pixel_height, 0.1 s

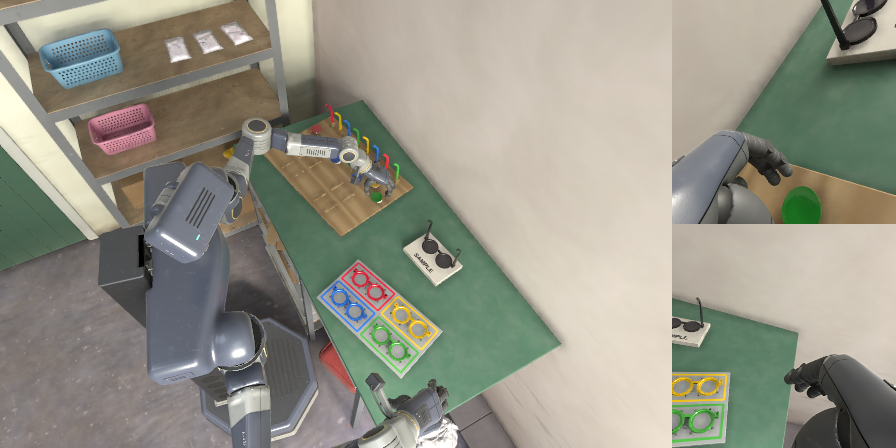R 162 966 197, -9 92 38, 95 -3 32, 96, tips 15 -12 123, 21 106 124, 4 106 125, -13 107 122, -28 104 102. L 154 1227 953, 0 100 0, -100 0 6, 54, tips 15 -12 125, 24 -82 126, 6 -82 125, -10 -40 66, -21 -39 60. Base. Camera 1274, 0 83 55, 100 0 0

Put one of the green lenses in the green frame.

R409393308 L376194035500500500501t500500500i500500500m500500500r500499500l500500500 B500500500
